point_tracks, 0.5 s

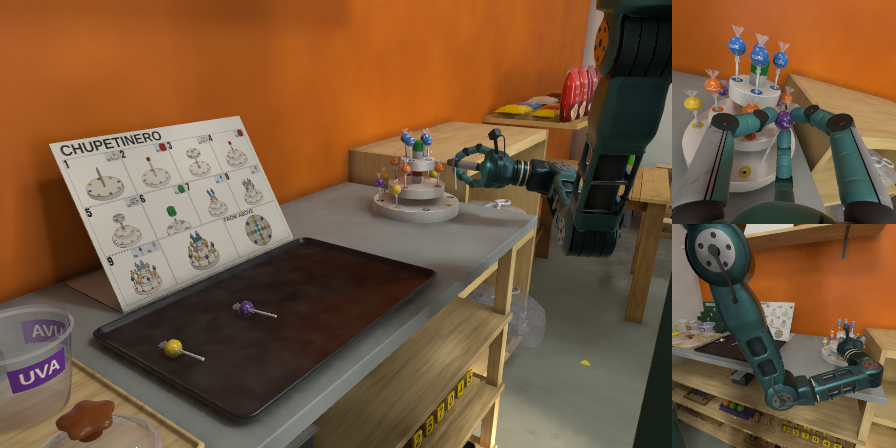R 302 -152 1303, -65 -22 73, 75 0 67, 19, tips 0 -18 152, 15 9 151, -15 9 151. Base. Camera 1237, -1 -94 -33
0: (498.0, 169.0, 1.216)
1: (451.2, 161.6, 1.290)
2: (460.4, 162.8, 1.316)
3: (0.000, -0.018, 0.152)
4: (0.015, 0.009, 0.151)
5: (-0.015, 0.009, 0.151)
base: (0.000, 0.000, 0.000)

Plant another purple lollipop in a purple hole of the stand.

0: (490.2, 182.8, 1.272)
1: (449.4, 167.7, 1.347)
2: (455.2, 167.4, 1.362)
3: (0.000, -0.011, 0.149)
4: (0.010, 0.002, 0.148)
5: (-0.010, 0.004, 0.148)
